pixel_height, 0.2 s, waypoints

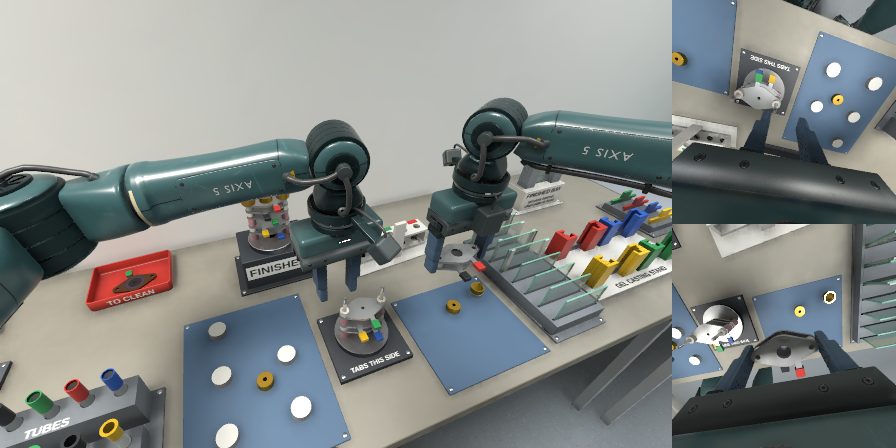R 191 346 373, 0 100 0, 93 0 36, 82. L 1 354 317, 0 100 0, -91 0 -41, 36. Base. Head 0 37. Camera 505, 0 60 80, 100 0 0

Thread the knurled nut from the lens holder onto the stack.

R424261159500500500492 L307297154500479500500 B500500500
